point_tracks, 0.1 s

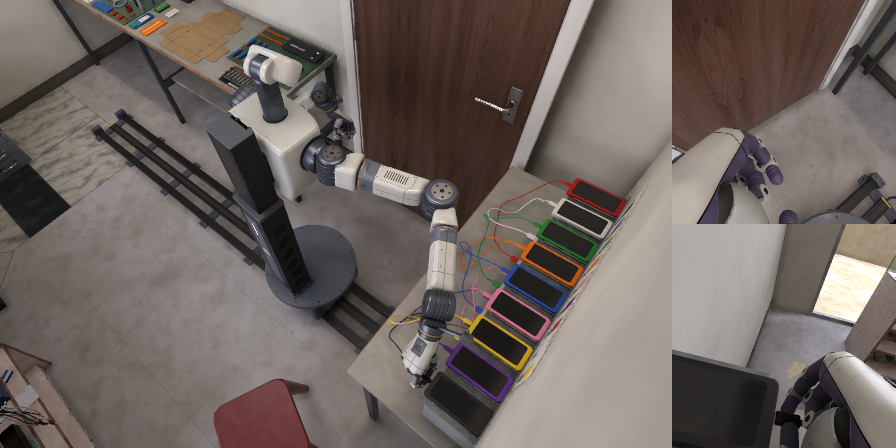R 243 413 1123, 31 76 57, -77 55 -31, 0, tips 12 38 104, 18 59 109, 7 45 62, -10 43 56, -22 41 51. L 35 -353 1804, 2 97 26, -81 17 -56, 14, tips 17 -26 106, 17 -67 108, 7 -43 74, -10 -40 66, -21 -39 60. Base. Camera 2104, -10 -54 -84
0: (417.8, 352.6, 1.055)
1: (429.6, 376.7, 1.126)
2: (424.2, 381.7, 1.120)
3: (0.012, 0.038, 0.104)
4: (0.018, 0.059, 0.109)
5: (0.007, 0.045, 0.062)
6: (-0.010, 0.043, 0.056)
7: (-0.022, 0.041, 0.051)
10: (343.0, 110.6, 1.773)
11: (340.1, 140.1, 1.794)
12: (346.6, 139.6, 1.814)
13: (0.017, -0.026, 0.106)
14: (0.017, -0.067, 0.108)
15: (0.007, -0.043, 0.074)
16: (-0.010, -0.040, 0.066)
17: (-0.021, -0.039, 0.060)
base: (0.000, 0.000, 0.000)

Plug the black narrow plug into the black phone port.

0: (422.4, 355.3, 1.049)
1: (432.1, 378.9, 1.124)
2: (426.6, 383.8, 1.117)
3: (0.022, 0.064, 0.085)
4: (0.026, 0.028, 0.083)
5: (0.007, 0.045, 0.063)
6: (-0.010, 0.043, 0.055)
7: (-0.021, 0.042, 0.052)
10: (343.3, 110.8, 1.771)
11: (340.3, 140.3, 1.793)
12: (346.8, 139.8, 1.812)
13: (0.017, -0.026, 0.107)
15: (0.007, -0.043, 0.075)
17: (-0.021, -0.039, 0.059)
